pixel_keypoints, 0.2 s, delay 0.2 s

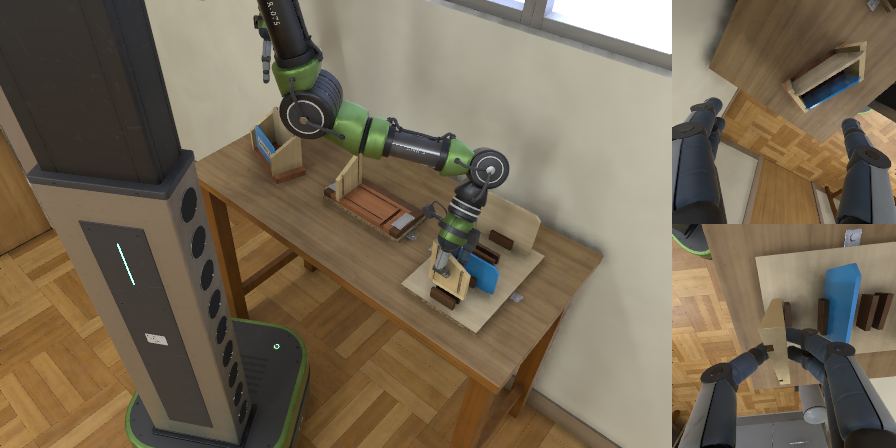R 239 91 1137, 4 71 71, 68 -53 50, 6, tips 0 -15 144, 12 8 146, -12 8 146. L -171 -440 1504, 1 73 69, -19 68 -71, 126, tips 0 75 145, 12 -74 147, -12 -74 147. Base. Camera 968, -1 -73 -69

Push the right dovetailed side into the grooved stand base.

R618500500608564502614556499t500520490i500482491m500483492 L433198500430280500444243500 B500500500
